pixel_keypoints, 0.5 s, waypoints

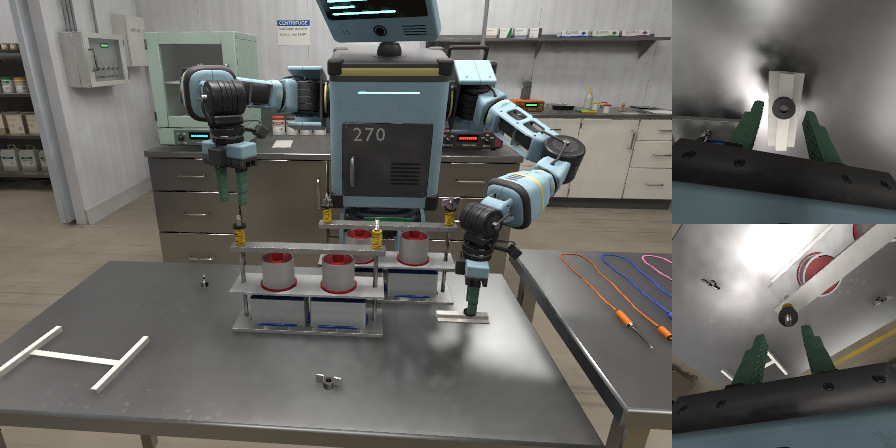R -222 -57 952, 0 94 35, 86 18 -48, 42. L 322 187 1047, 0 94 35, -23 34 -91, 48. Base. Camera 587, 0 -94 -35

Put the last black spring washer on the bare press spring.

R392377500 L638560507633639508632617507 B500500500
